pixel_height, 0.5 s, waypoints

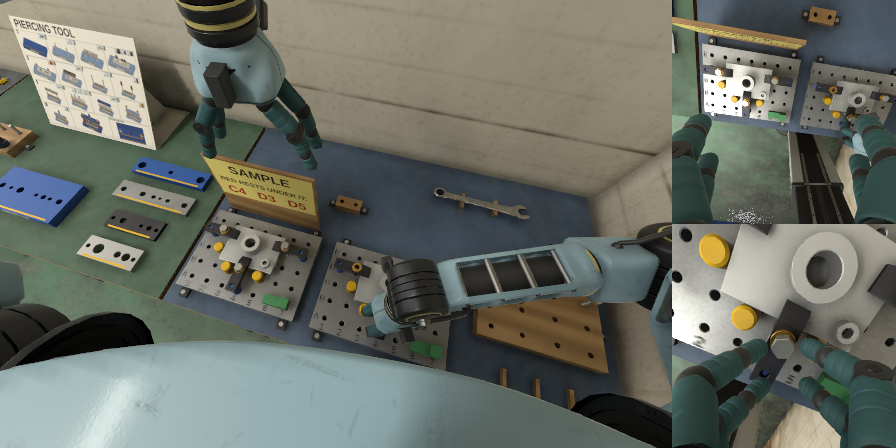R 105 572 97, 0 100 0, 98 0 18, 25, tips 19 -20 131, 19 21 132, -19 20 131, -19 -20 131. L -95 257 261, 0 100 0, 99 0 -15, 112, tips 19 66 131, 19 -66 131, -19 -66 131, -19 66 131. Base. Camera 653, 0 87 49, 100 0 0

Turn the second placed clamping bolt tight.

R393312081500360500499t500500500i500500500m500499500r500500500 L262144396500500500500 B500500500
